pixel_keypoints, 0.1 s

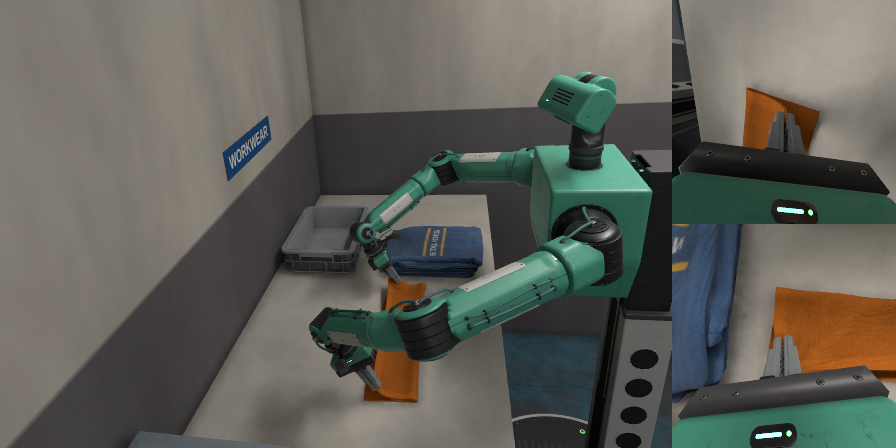R 210 189 1837, 58 77 25, 1 30 -95, 3. L 101 412 1383, 58 77 26, -79 46 40, 3. Base. Camera 1016, -9 -90 -43

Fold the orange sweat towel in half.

R537544504558583500558585505 L508692504533741502537739504 B500500500
